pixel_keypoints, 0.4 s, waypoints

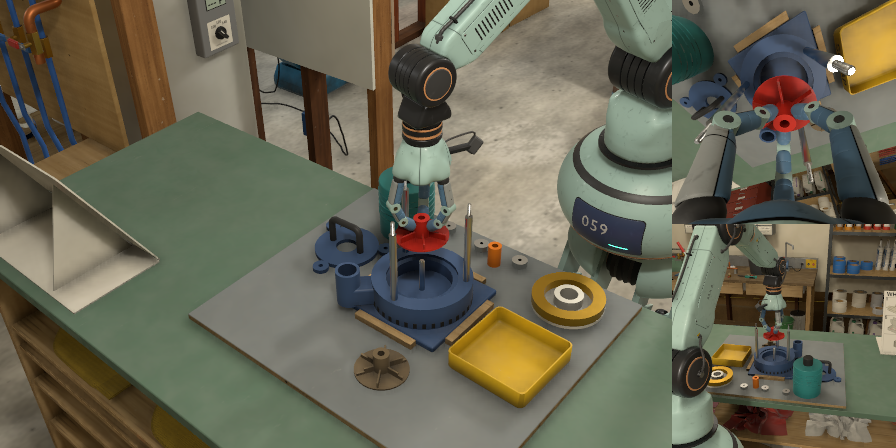R 138 -8 1292, 6 81 58, -17 58 -79, 19, tips 0 -16 146, 15 9 146, -16 9 146. Camera 1802, -6 -81 -58

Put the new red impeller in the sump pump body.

R585427518584514513583527522t500511495i486492492m516491491
